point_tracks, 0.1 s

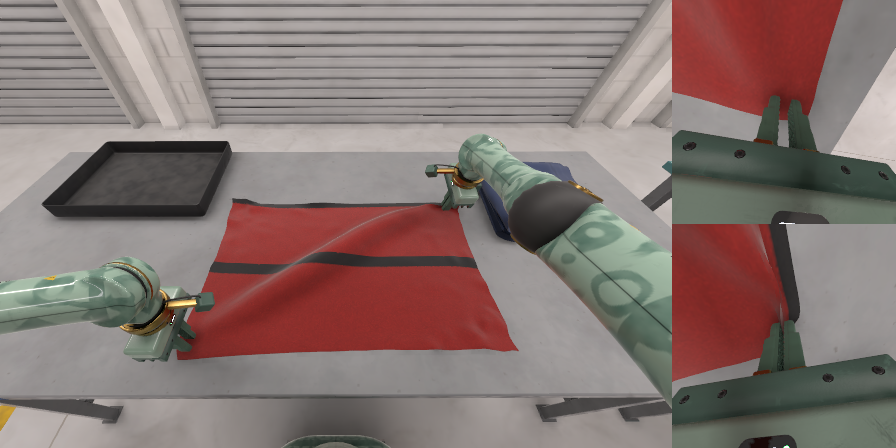R 317 -55 754, 0 46 89, -2 -89 46, 3. L -293 228 513, 1 66 75, 0 75 -66, 12. Base. Head 0 49. Camera 1350, 0 -66 -75
0: (463.4, 178.4, 0.648)
1: (446.2, 207.5, 0.749)
2: (444.5, 200.5, 0.760)
10: (152.5, 315.5, 0.423)
11: (181.9, 348.5, 0.502)
12: (188.1, 331.3, 0.524)
base: (0.000, 0.000, 0.000)
head: (-0.002, 0.850)

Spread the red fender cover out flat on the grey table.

0: (463.3, 178.5, 0.648)
1: (446.3, 207.7, 0.749)
2: (444.4, 200.3, 0.761)
10: (149.7, 316.6, 0.425)
11: (179.2, 349.4, 0.504)
12: (185.4, 332.3, 0.526)
head: (-0.005, 0.850)
